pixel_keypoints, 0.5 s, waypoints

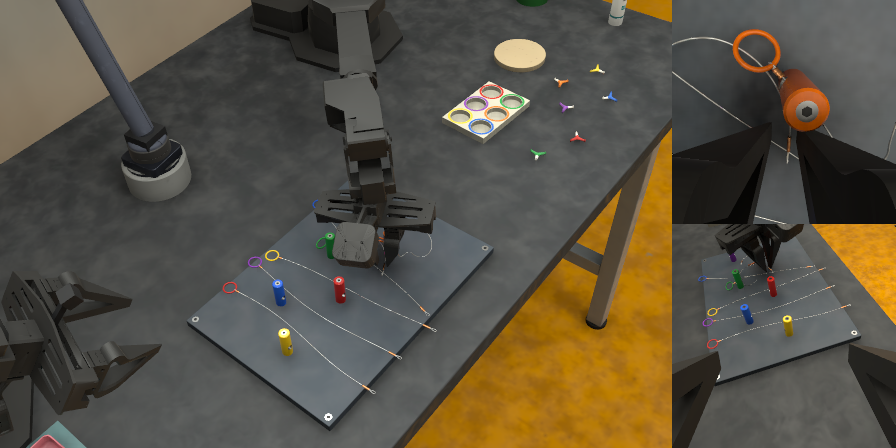R -203 105 785, 68 1 73, 57 61 -55, 66. L 62 48 1059, 13 71 70, 96 10 -28, 13. Camera 819, -7 -69 -72

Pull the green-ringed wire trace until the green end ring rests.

R181671500280611500317699500 L536457503552553505538550502
